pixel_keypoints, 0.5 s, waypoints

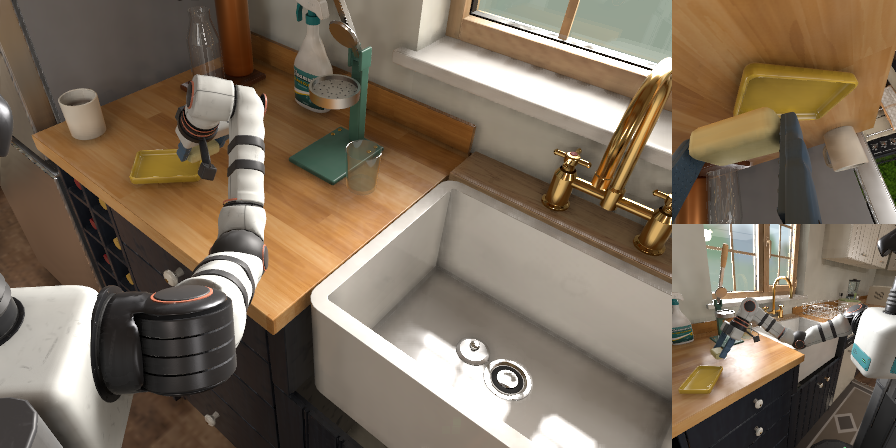R -292 -137 1041, -43 31 85, -75 40 -53, 71. Camera 1618, 2 -74 -67

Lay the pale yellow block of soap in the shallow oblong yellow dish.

R335348524343380518306400525
